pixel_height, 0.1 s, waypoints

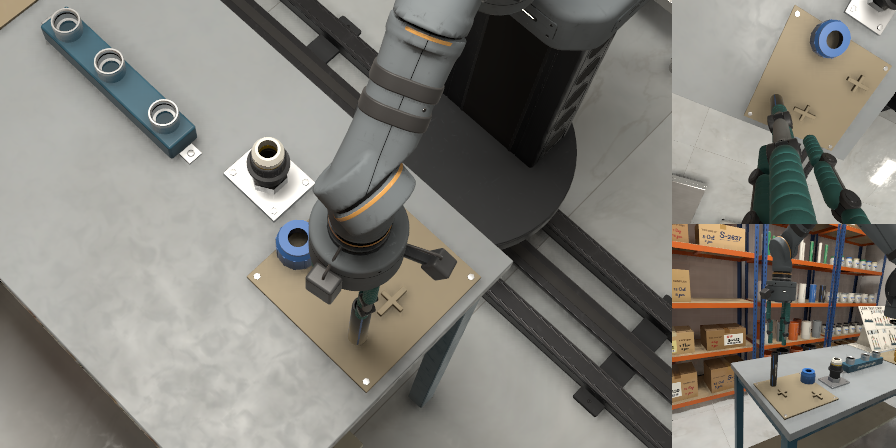R 56 1223 411, 1 100 0, -42 0 91, 42. Camera 1404, 3 93 37, 100 -3 0

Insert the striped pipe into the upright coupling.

R353289178499500500499
